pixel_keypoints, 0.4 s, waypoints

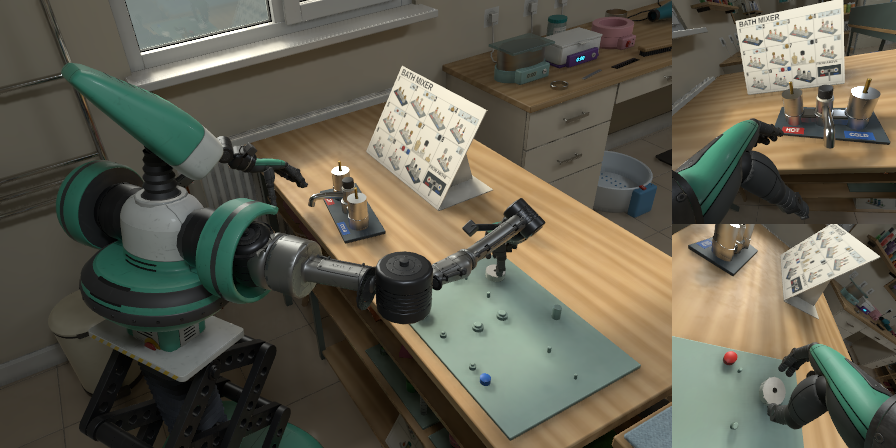R 370 89 1317, 9 81 57, -3 -57 82, 49, tips 15 15 124, 24 79 125, 6 79 125, -10 41 66, -21 39 60. L -134 -87 1614, 44 86 26, -69 51 -51, 96, tips 15 12 123, 21 -106 124, 4 -106 125, -13 -107 122, -28 -104 102. Base. Camera 927, -10 -81 -58

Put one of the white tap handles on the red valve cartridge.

R661505511660580514655556507t500505500i500495500m500495500l500500500 L432397500 B500500500
